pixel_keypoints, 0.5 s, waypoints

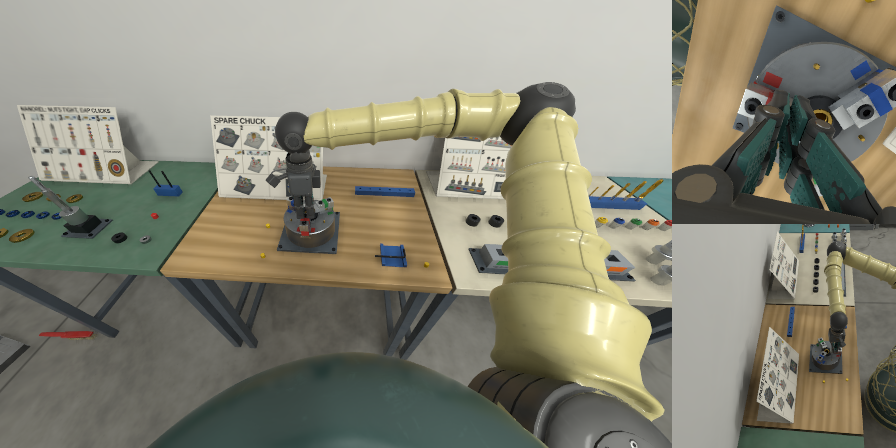R -90 -36 656, 0 71 71, -6 -71 70, 4. Base. Head -15 45. Camera 1426, 0 -71 -71

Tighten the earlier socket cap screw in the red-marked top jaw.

R464428500466485497472475504 B500500500 E501500
